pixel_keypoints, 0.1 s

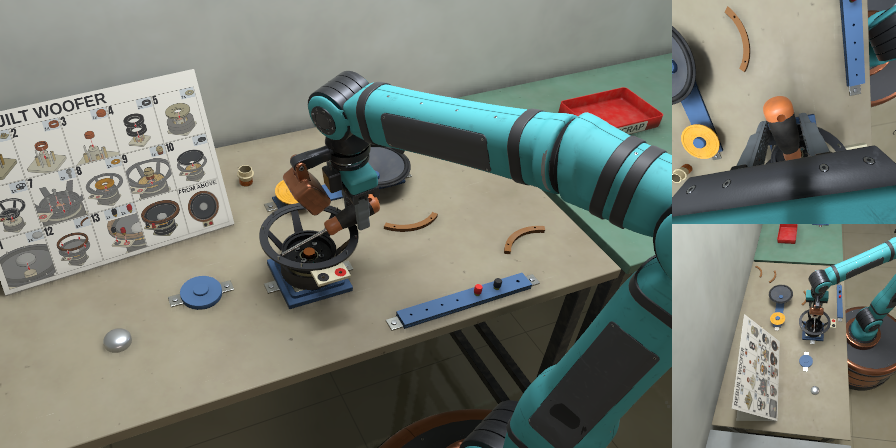R 36 -19 1199, 11 71 70, 39 61 -69, 42. Camera 901, 3 -75 -66

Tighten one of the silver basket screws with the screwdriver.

R534396509513467499527499500
